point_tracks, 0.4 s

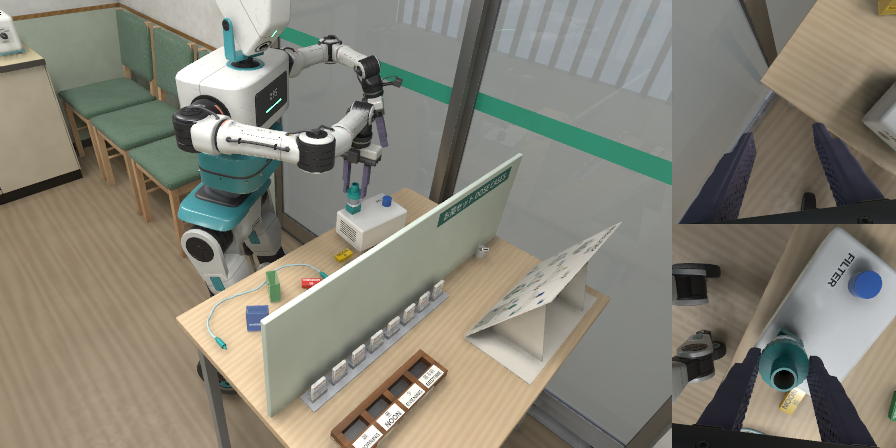R 59 -104 1438, -6 79 62, 89 32 -32, 48. L 168 -299 1616, 25 77 59, -4 61 -79, 59. Base. Camera 972, 5 -79 -62
0: (357.1, 156.1, 1.364)
1: (344.1, 186.6, 1.449)
2: (363.7, 193.0, 1.427)
10: (376.1, 106.4, 1.545)
11: (383.3, 143.2, 1.585)
12: (382.3, 132.7, 1.647)
base: (0.000, 0.000, 0.000)

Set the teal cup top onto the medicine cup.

0: (357.0, 156.6, 1.364)
1: (351.3, 184.7, 1.462)
2: (356.3, 195.7, 1.415)
10: (376.1, 106.4, 1.545)
11: (383.2, 143.2, 1.584)
12: (382.2, 132.7, 1.646)
